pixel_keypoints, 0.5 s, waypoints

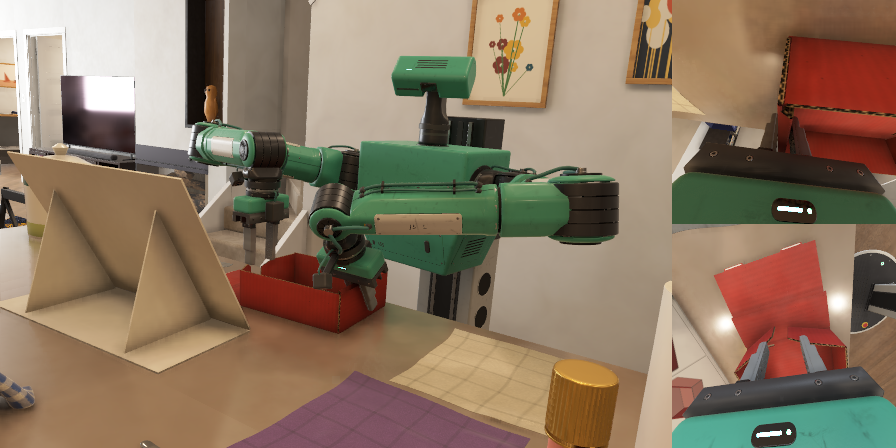R -150 63 1108, -6 98 20, 60 -12 79, 46. L 53 139 1007, 27 76 59, -80 -17 58, 16. Base. Camera 1286, 6 -98 -20

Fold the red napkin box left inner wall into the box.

R426459500413552503434544498 L510544500522611499535618502 B500500500
